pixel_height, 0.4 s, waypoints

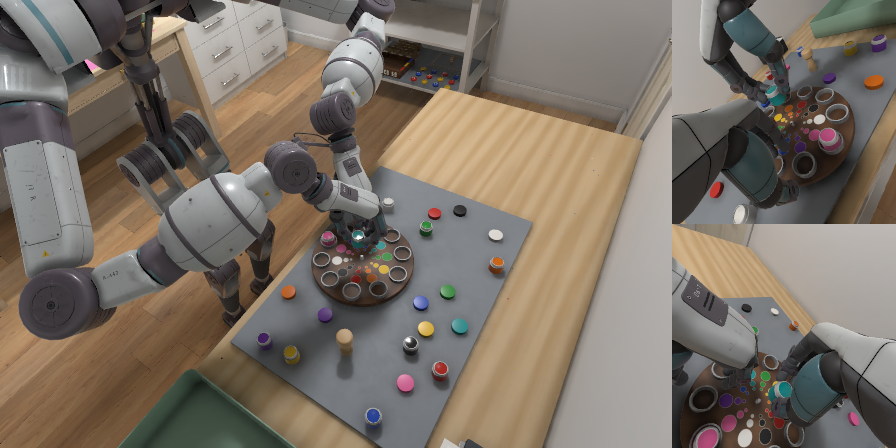R -9 714 577, 0 100 0, 100 0 -6, 23, tips 21 33 153, 30 77 155, 6 76 155. L -20 775 690, 0 100 0, -45 0 89, 47, tips 21 -24 153, 30 -91 155, 6 -92 154. Base. Camera 846, -6 76 65, 100 8 0

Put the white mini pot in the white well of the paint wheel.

R385222096500493499485t502516496i499488496m500497499 L382197063500510500499t500500500i500500500m500501500 B500500500
